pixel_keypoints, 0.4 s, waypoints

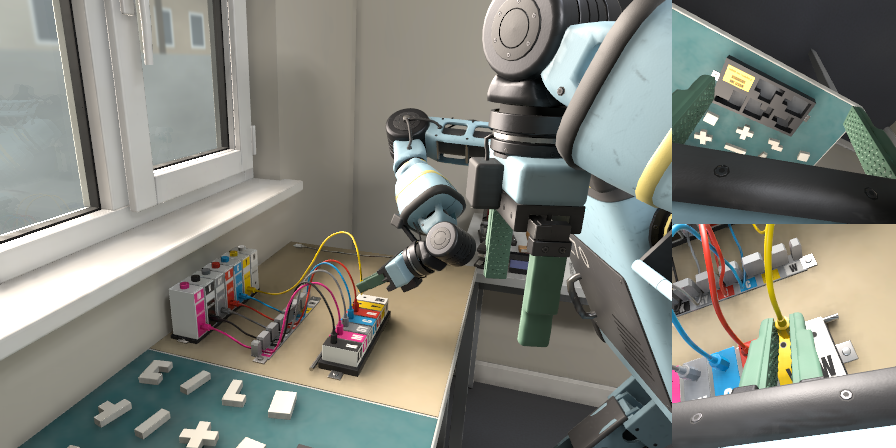R 61 125 1024, -72 42 55, 48 -27 84, 11. L 150 59 421, -2 95 31, -7 31 -95, 110. Base. Camera 526, 1 -95 -31

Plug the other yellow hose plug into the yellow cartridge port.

R575560497526595502530589493 L693391500697660500657558500 B499500500
